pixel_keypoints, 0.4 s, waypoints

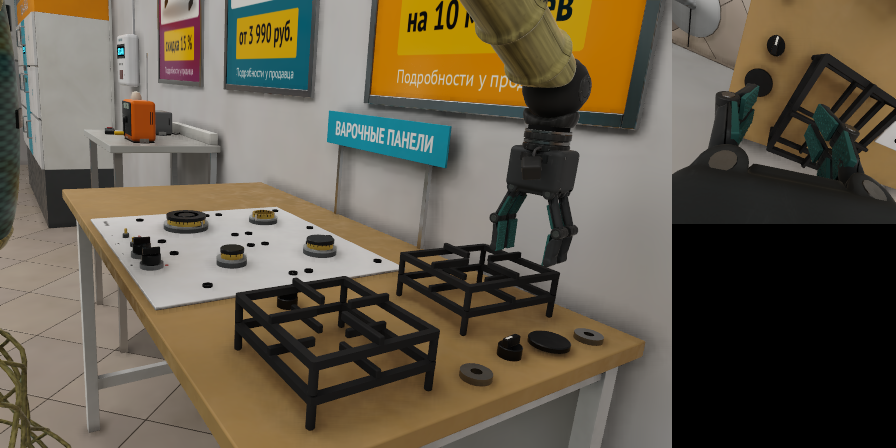R 287 34 787, -8 97 25, -65 -24 72, 72. Base. Camera 344, 7 -97 -24

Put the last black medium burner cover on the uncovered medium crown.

R734483461751620461690589465 B500500501
